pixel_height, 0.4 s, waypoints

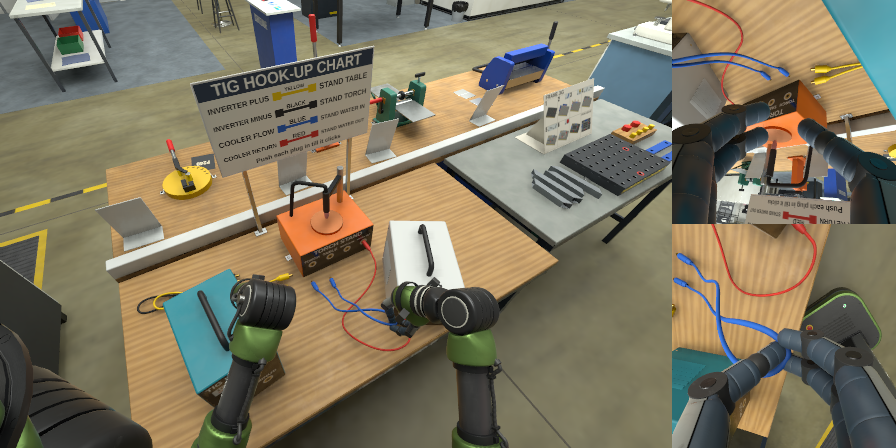R 138 684 313, -14 98 11, 72 18 -67, 0, tips 0 -6 145, 12 4 146, -12 3 146. L -142 652 367, 17 85 50, -97 7 21, 23, tips 0 20 145, 12 -20 147, -12 -20 146. Base. Camera 978, 0 74 67, 100 0 0

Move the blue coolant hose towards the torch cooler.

R413377156486520486500t500533477i500474484m500474483 L275294326500500500501t500500500i500500500m500500500 B500500500
